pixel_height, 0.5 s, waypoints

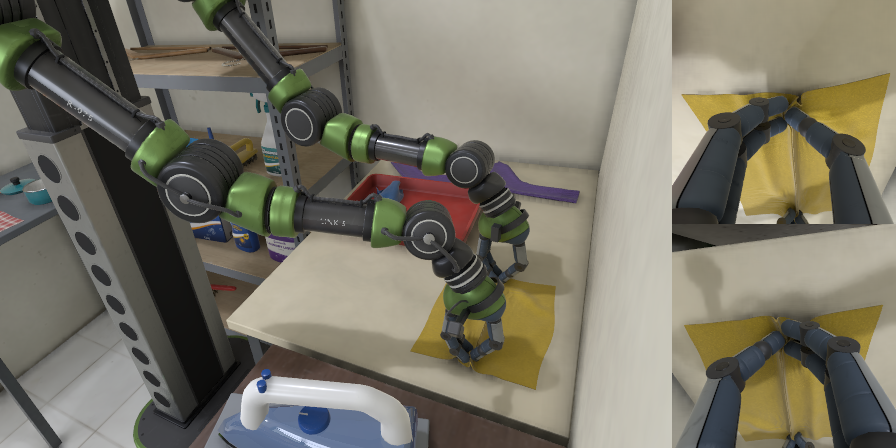R 158 589 516, 1 100 0, -88 1 48, 0, tips 0 -7 146, 12 6 147, -12 6 147. L 260 589 704, 0 100 -1, 78 -1 -63, 0, tips 0 10 146, 12 -5 146, -12 -3 147. Base. Camera 592, -6 53 85, 99 11 0

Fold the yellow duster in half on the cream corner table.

R471310090500499500501t500509496i500493497m500492497 L499236091500503500500t500491496i500505498m500507497 B500500500
